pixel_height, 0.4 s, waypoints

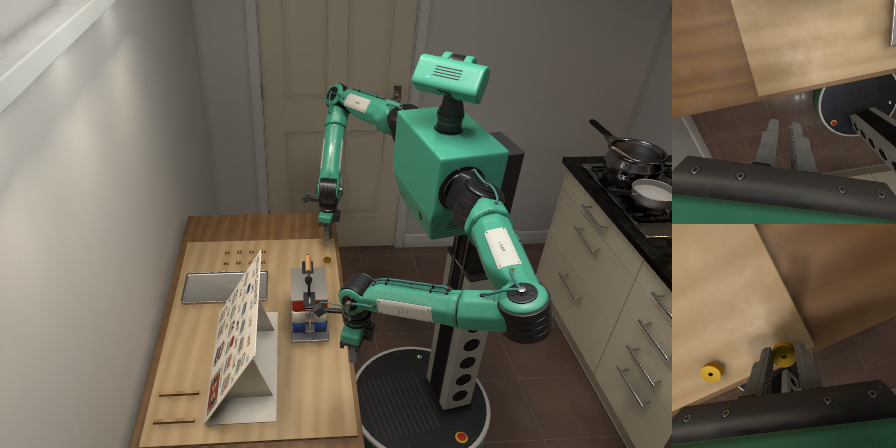R -5 1256 1717, 0 100 0, 23 0 97, 26. L 68 1066 949, 0 100 0, 31 0 95, 14. Base. Camera 1308, 1 57 82, 100 -2 0

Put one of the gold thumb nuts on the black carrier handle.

R322230140500445500474 L353354242500500500500 B500500500
